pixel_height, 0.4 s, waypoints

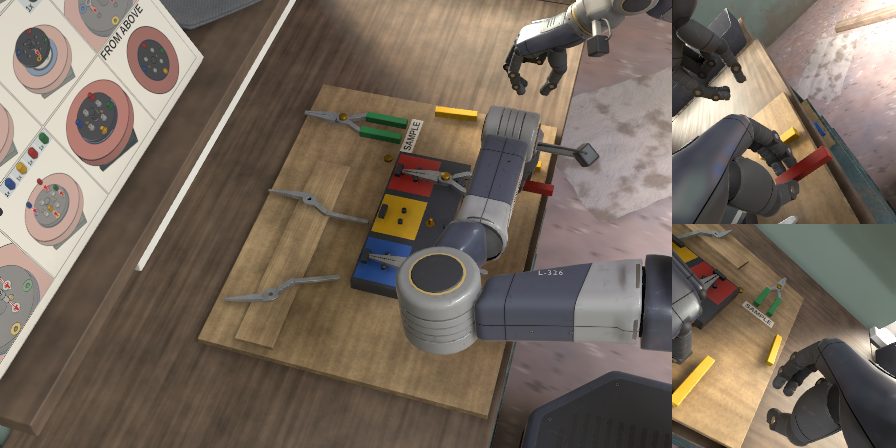R 272 993 1097, 0 100 0, -95 0 31, 21, tips 15 29 124, 23 65 125, 6 64 125, -10 40 66, -22 39 59. L 236 1048 944, -2 100 1, -33 0 -94, 9, tips 15 -34 124, 24 -59 125, 6 -58 126, -10 -43 56, -22 -42 51. Base. Camera 1094, -4 77 64, 100 5 0

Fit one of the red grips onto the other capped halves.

R532085102t500500500m500500500r500500500l500500499 L494175046500502500491t501487496i499506498m500508497r500500499l501501501 B500500500
